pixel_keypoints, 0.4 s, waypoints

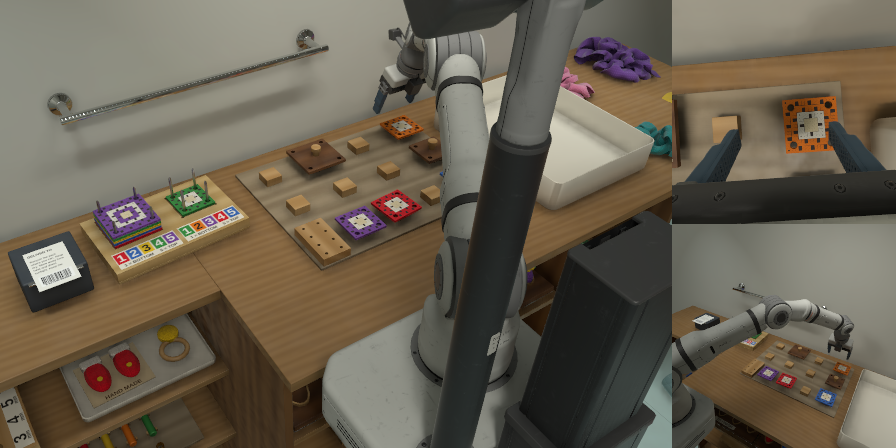R 142 -298 1725, -23 51 83, 83 -34 44, 90. Base. Camera 994, 2 -77 -64

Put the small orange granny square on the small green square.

R583290528549345528584327527 B500500500
